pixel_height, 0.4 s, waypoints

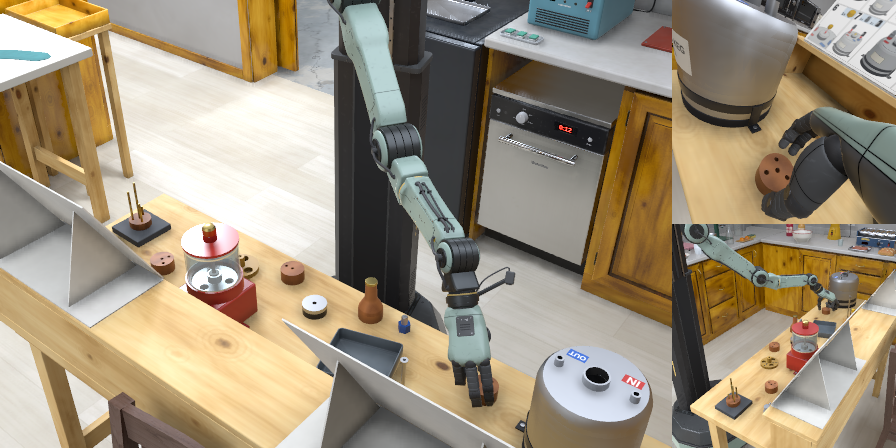R 289 1197 1144, 21 98 -3, -13 0 -99, 72, tips 20 10 149, 31 102 150, 8 102 150, -13 48 79. Base. Camera 1237, 0 58 82, 100 1 0

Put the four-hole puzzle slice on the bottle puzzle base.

R482386025500500500479t500511500i500488500m500488500r500500501 B500500500
